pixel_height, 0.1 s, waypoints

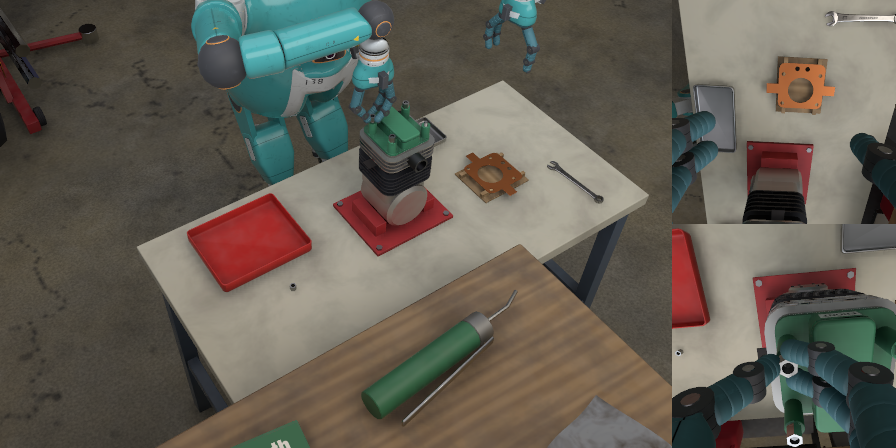R 69 1074 1257, 0 100 0, 86 0 52, 0, tips 0 -10 146, 12 6 146, -12 9 145. L 380 1036 1419, 0 100 -1, 55 0 -83, 95, tips 0 56 145, 12 -56 147, -12 -56 147. Base. Camera 1374, 0 75 66, 100 1 0

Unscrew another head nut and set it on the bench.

R372114302499410499499t500513494i500493497m500493497 L509052339500501500499t500501500i500500500m500500500 B500500500
